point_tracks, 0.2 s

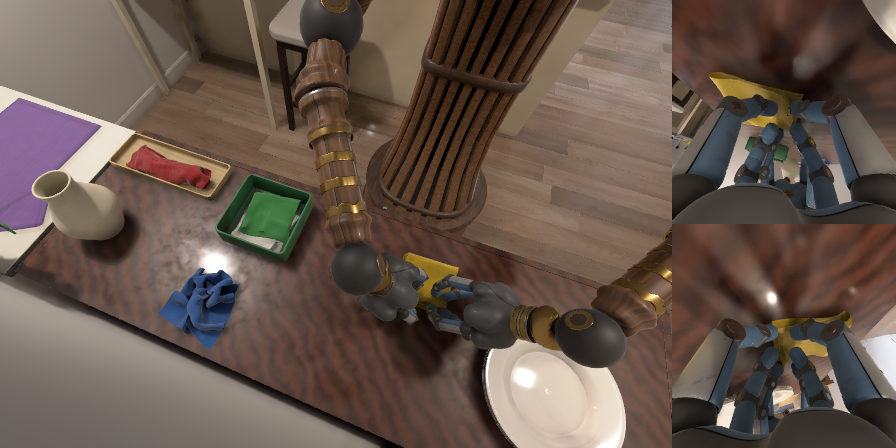R 151 160 723, 42 33 85, 82 -54 -20, 30, tips 0 -25 179, 25 0 179, 0 25 179, -24 0 179. L 238 178 710, -46 4 88, 37 91 15, 30, tips 0 25 179, 25 0 179, 0 -24 179, -25 0 179. Base. Camera 745, 2 -47 -88
0: (386.2, 284.6, 0.621)
1: (391.5, 298.3, 0.728)
2: (410.3, 287.5, 0.718)
3: (0.000, -0.025, 0.179)
4: (0.025, 0.000, 0.179)
5: (0.000, 0.025, 0.179)
6: (-0.024, 0.000, 0.179)
10: (488.4, 313.3, 0.604)
11: (444.3, 311.7, 0.714)
12: (437.2, 292.4, 0.707)
13: (0.000, 0.025, 0.179)
14: (0.025, 0.000, 0.179)
15: (0.000, -0.024, 0.179)
16: (-0.025, 0.000, 0.179)
base: (0.000, 0.000, 0.000)

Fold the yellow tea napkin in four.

0: (384.4, 285.5, 0.618)
1: (389.4, 301.3, 0.723)
2: (408.4, 290.2, 0.715)
3: (0.000, -0.024, 0.179)
6: (-0.025, 0.000, 0.179)
10: (488.9, 316.0, 0.601)
11: (444.2, 315.7, 0.710)
12: (436.9, 295.9, 0.703)
15: (0.000, -0.025, 0.179)
16: (-0.024, 0.000, 0.179)
